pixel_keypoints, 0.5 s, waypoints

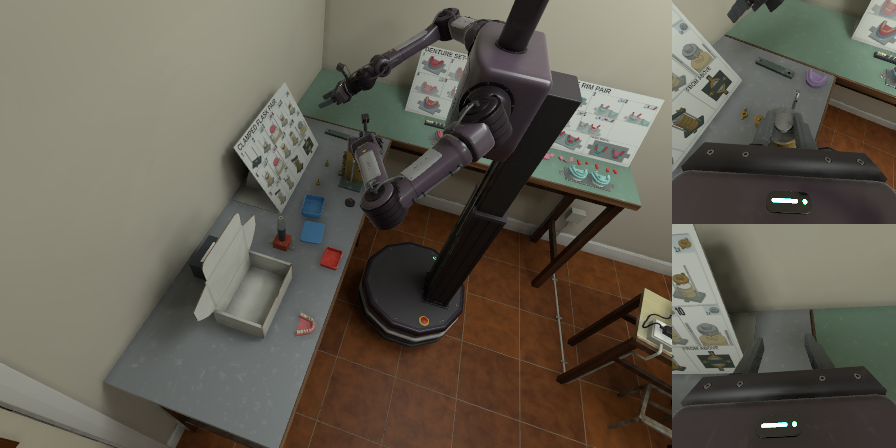R -51 -518 1531, -79 21 57, 25 -75 62, 59. L 87 -292 1353, -9 -20 98, 100 2 10, 27. Base. Camera 1039, 8 -62 -78

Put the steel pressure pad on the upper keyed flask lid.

R510297501 L528384506524385504519384506 B500500500
